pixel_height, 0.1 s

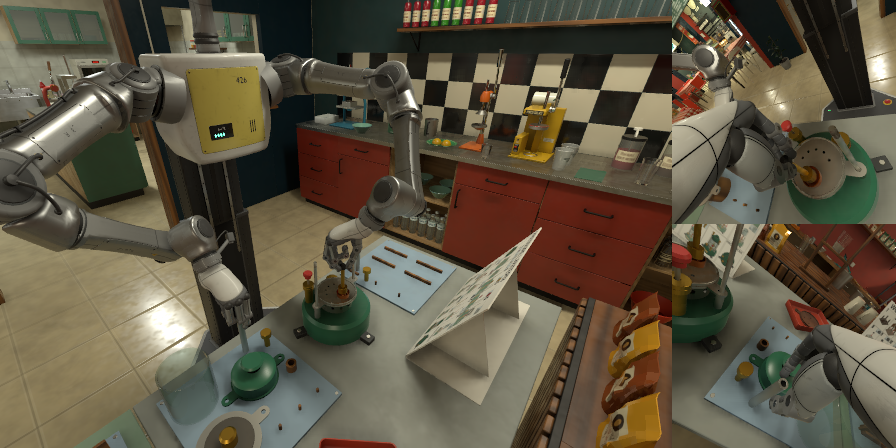R -239 579 568, 1 100 -1, 74 -1 -67, 15, tips 15 28 134, 17 73 135, 7 47 80, -11 43 71. L 18 490 669, 0 100 -2, 99 0 -10, 6, tips 17 -39 134, 26 -59 135, 6 -63 135, -11 -47 60. Base. Camera 700, 0 48 88, 100 0 0

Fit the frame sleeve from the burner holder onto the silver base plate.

R238318121500500500499t500501499i500500500m499500500r500500500 L342264210501552499494t498488496i498505498m501505498r500500500 B500500500
